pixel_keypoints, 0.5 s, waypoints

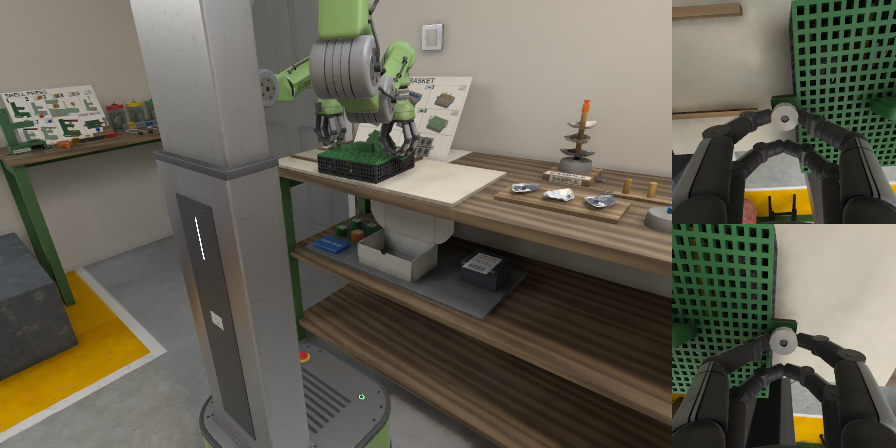R 182 -210 1186, 6 92 39, 81 19 -56, 23, tips 18 -19 146, 18 19 146, -18 5 140, -18 -5 140. L -18 -272 1354, 6 92 39, 66 26 -71, 22, tips 19 19 145, 18 -18 145, -18 -5 140, -18 5 140. Base. Camera 1180, -6 -92 -40

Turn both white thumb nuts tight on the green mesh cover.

R558328510556389510558392510t500530485i500460477m500475485r500525486 L490321509492376511493374507t499471486i500539478m500523487r500477487 B500500500
